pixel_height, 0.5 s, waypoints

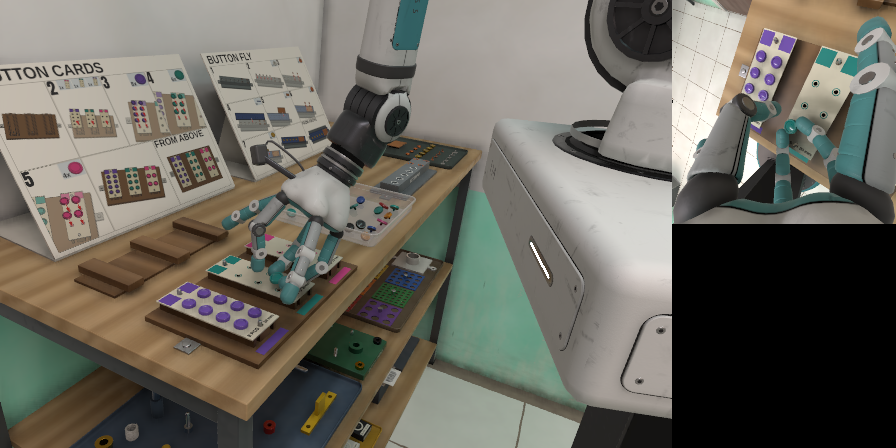R -61 333 582, -50 82 -28, 71 57 41, 29, tips 0 -19 145, 103 -34 137, 15 18 147, -16 19 147, -104 -34 136. Base. Camera 393, 3 41 91, 100 -8 0

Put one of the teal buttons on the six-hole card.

R271275048500500500497t500500500i500500500m497499499r503499499l500500500
